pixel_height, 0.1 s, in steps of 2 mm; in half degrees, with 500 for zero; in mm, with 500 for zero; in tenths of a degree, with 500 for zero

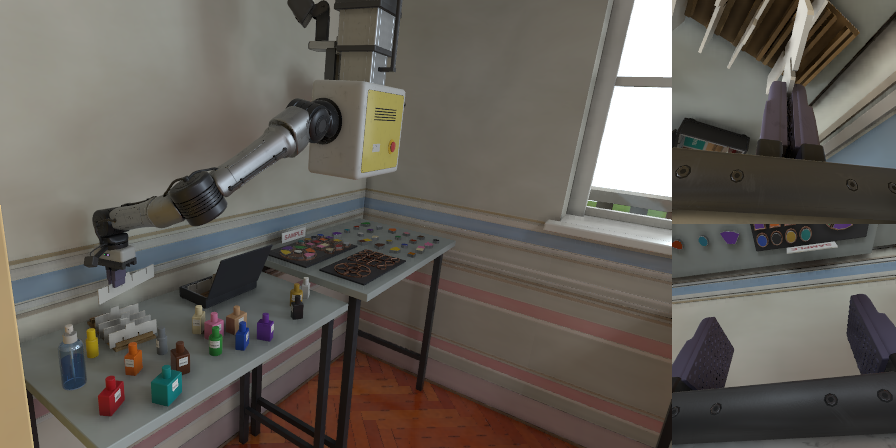R -9 34 1770, 0 100 0, -52 0 -86, 94. L -575 502 1085, 0 100 0, -96 0 27, 2. Base. Camera 1476, 2 26 97, 100 -7 0

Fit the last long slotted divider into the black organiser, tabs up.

R332118721 L125276492500481500498 B500500500
